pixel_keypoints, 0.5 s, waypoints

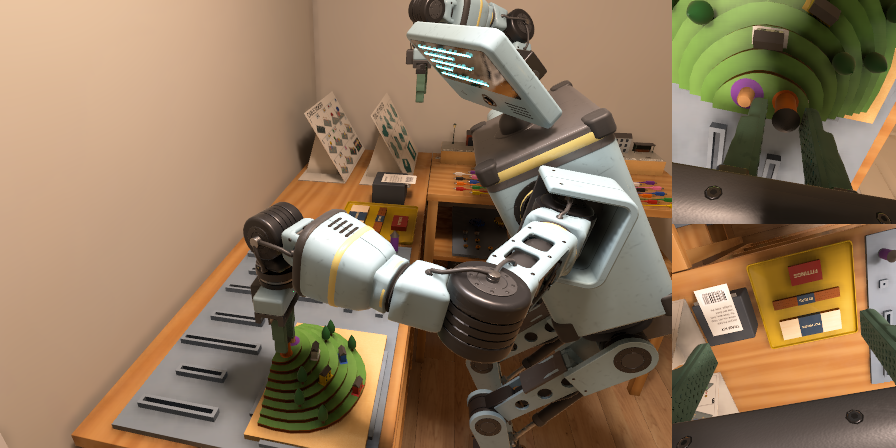R 235 -360 1217, 2 89 46, -23 45 -86, 110. L -87 195 752, 2 89 45, -23 45 -86, 26. Base. Camera 635, -2 -89 -46

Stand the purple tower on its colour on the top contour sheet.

R587235500 L444554491445657491455631492 B500500500
